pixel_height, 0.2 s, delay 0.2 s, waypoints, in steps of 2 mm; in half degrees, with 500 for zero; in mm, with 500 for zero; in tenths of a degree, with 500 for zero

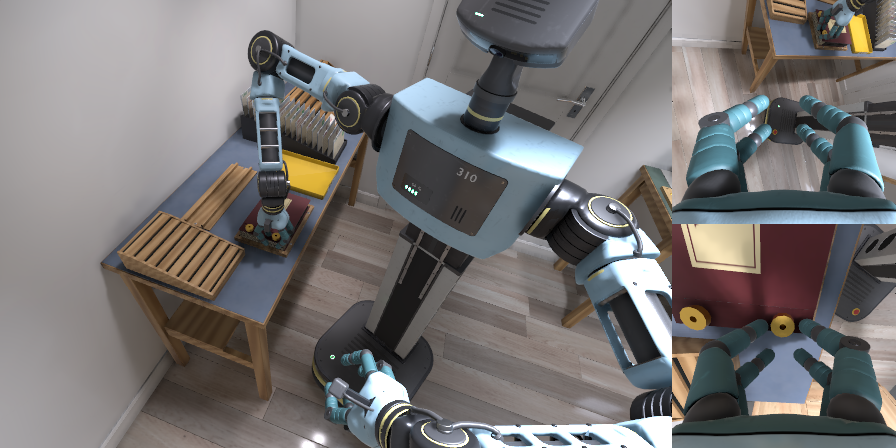R -101 802 656, 0 100 0, 97 0 -23, 31, tips 18 -24 131, 19 23 131, -19 19 130, -19 -19 130. L 79 555 178, -31 74 59, 49 -41 77, 31, tips 19 24 131, 19 -23 131, -19 -23 131, -19 23 131. Base. Camera 1667, 8 73 67, 99 -11 0

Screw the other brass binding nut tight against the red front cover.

R279237432500380500499t500501500i500500500m500503501r500497501 L347380556499501500501t500500500i500499500m500500500r500500500 B500500500
